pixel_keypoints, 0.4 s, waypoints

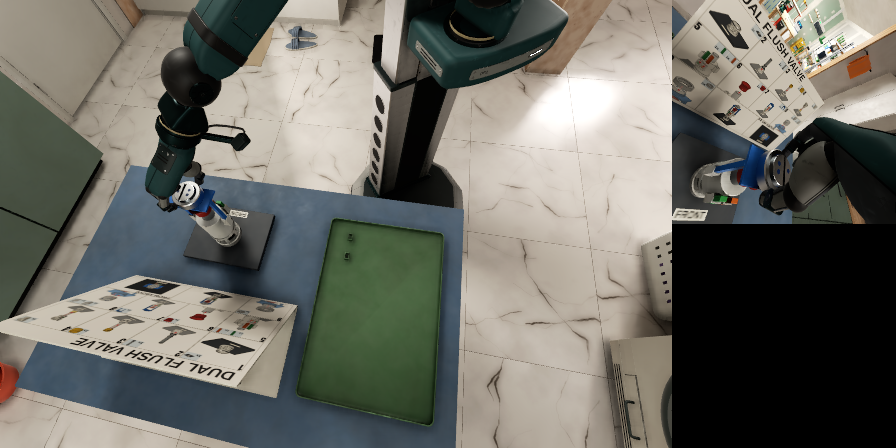R -289 -58 593, -17 24 96, -60 75 -29, 35, tips 15 11 124, 15 79 126, 7 43 73. Base. Camera 1582, -7 -40 -91

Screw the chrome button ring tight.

R311377539358448488338455512t501506500i501497499m500500496 B500500500
